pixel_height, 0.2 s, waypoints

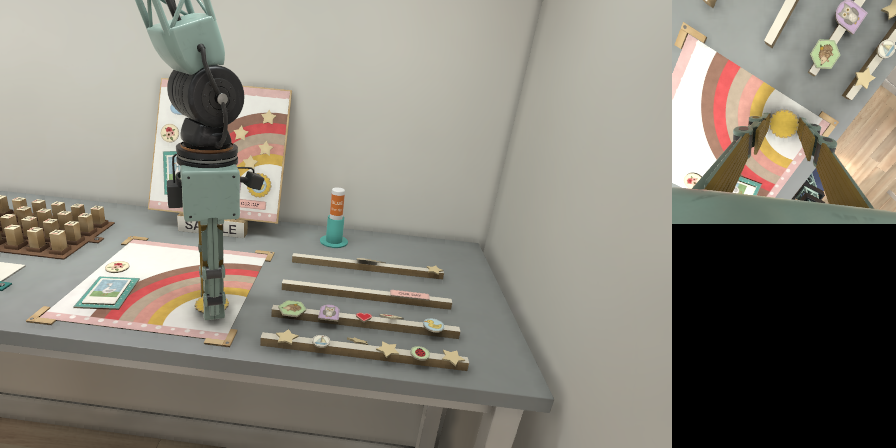R -179 434 669, 0 100 0, 33 0 -94, 56. Camera 464, 3 39 92, 100 -8 0

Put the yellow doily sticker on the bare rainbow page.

R211296026500499500510
